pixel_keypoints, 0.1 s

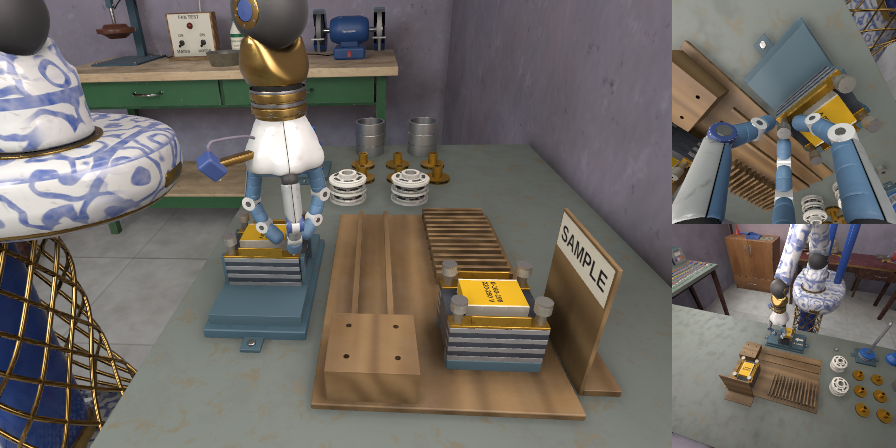R -55 13 540, 4 88 47, -22 -45 86, 24, tips 0 -20 146, 17 10 147, -17 10 146. Base. Camera 355, -3 -88 -47

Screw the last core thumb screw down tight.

R446373499464522509447505490t500504500i497498500m503499500 B500500500
